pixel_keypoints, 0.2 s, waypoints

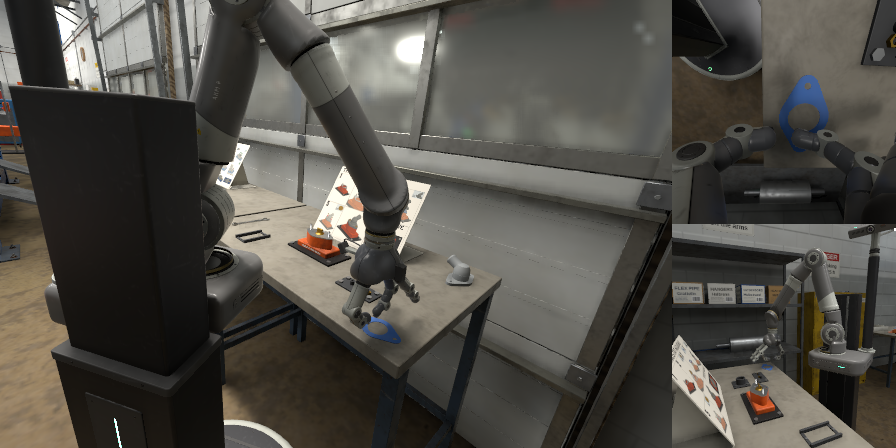R 78 204 655, -4 94 34, 72 -21 66, 16, tips 0 -21 157, 30 125 157, 0 18 160, -30 124 157. Base. Camera 435, 8 -95 -31

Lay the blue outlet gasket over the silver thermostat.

R539569503530644506538636499t500500500i500500500m500500500r500500500 B500500500
